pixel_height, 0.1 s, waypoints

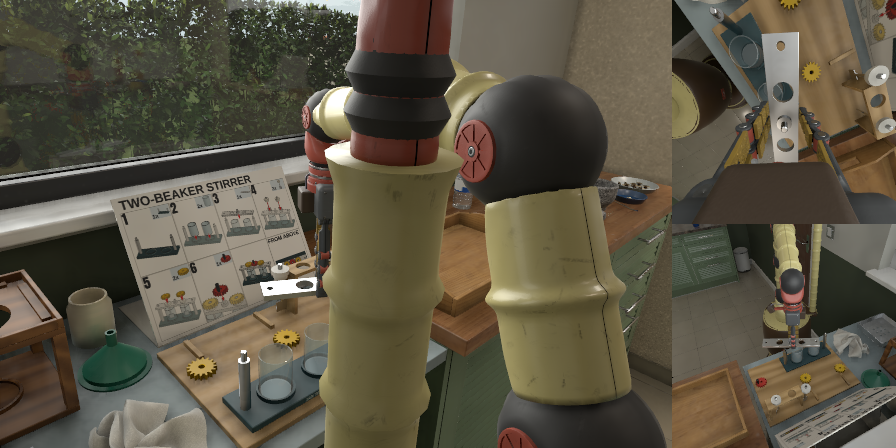R -3 410 763, 0 100 0, -28 0 96, 45. Base. Camera 601, 1 38 93, 100 -4 0

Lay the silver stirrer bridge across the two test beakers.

R307286194499471500489 B501500500
